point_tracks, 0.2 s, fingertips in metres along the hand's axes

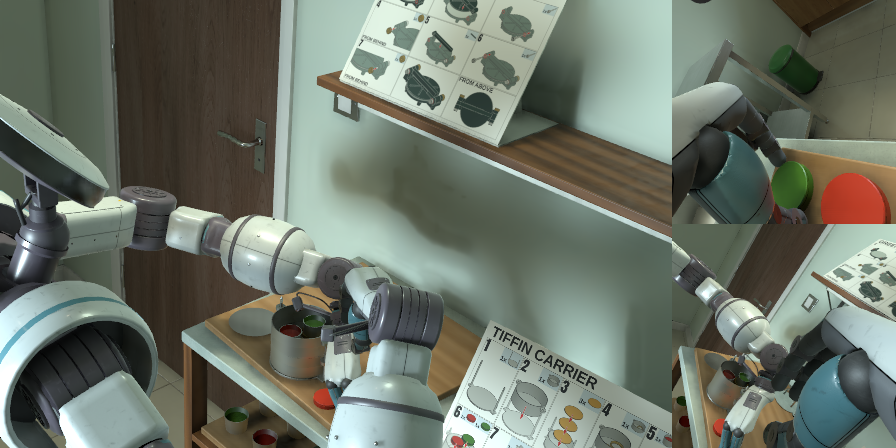R 32 162 1522, -12 60 79, -10 -80 59, 33, tips 22 31 153, 34 84 154, 9 85 154. L 28 357 1872, 20 88 42, 8 -44 89, 31, tips 20 -21 153, 22 -92 155, 9 -54 92. Base. Camera 2075, 7 -88 -47
0: (367.0, 285.4, 1.427)
1: (357.6, 342.9, 1.507)
2: (353.9, 313.4, 1.538)
3 thumb: (0.022, 0.031, 0.153)
4 index: (0.034, 0.084, 0.154)
5 middle: (0.009, 0.085, 0.154)
10: (337.5, 358.5, 1.821)
11: (350.8, 402.4, 1.895)
12: (349.1, 419.0, 1.849)
13 thumb: (0.020, -0.021, 0.153)
14 index: (0.022, -0.092, 0.155)
15 middle: (0.009, -0.054, 0.092)
base: (0.000, 0.000, 0.000)

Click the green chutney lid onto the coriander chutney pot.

0: (367.5, 285.6, 1.428)
1: (358.0, 343.1, 1.507)
2: (354.3, 313.4, 1.538)
10: (337.8, 359.2, 1.822)
11: (350.8, 405.8, 1.889)
12: (349.6, 417.3, 1.857)
13 thumb: (0.021, -0.024, 0.153)
14 index: (0.022, -0.088, 0.154)
15 middle: (0.009, -0.054, 0.091)
